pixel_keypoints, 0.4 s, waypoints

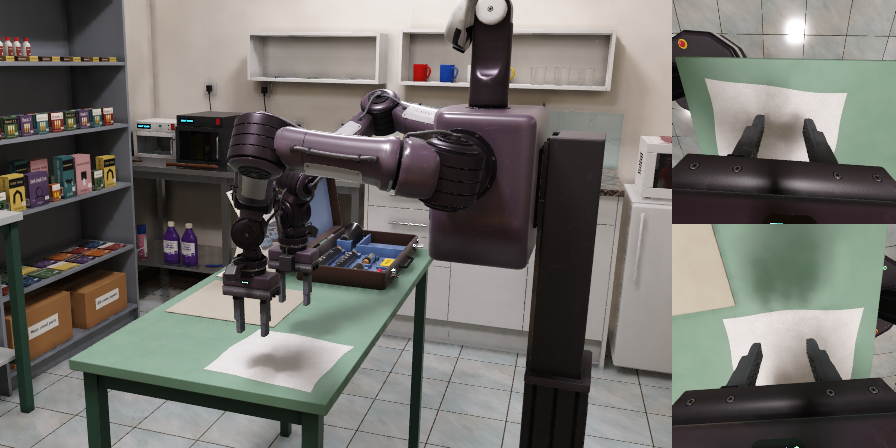R -98 175 1619, 1 97 22, 93 8 -37, 53. L -173 217 1433, 1 98 22, -92 -8 37, 46. Base. Camera 650, 2 -97 -23

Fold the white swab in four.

R425559519416627517438633520 L383592532374669531397675532 B500500500
